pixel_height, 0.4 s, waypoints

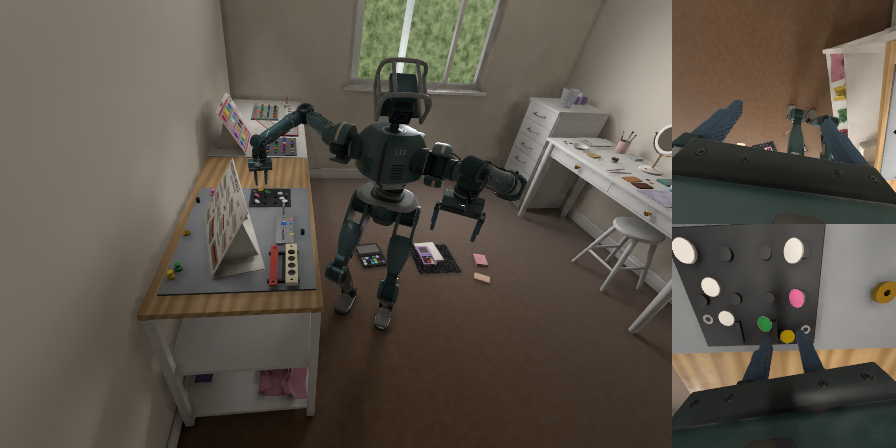R -315 836 1476, 0 100 0, -95 0 -31, 34. L 396 587 810, 0 100 0, -92 0 40, 110. Base. Camera 906, 4 59 81, 100 -7 0

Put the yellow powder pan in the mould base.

R260182060500499500500 L452230318 B500500500
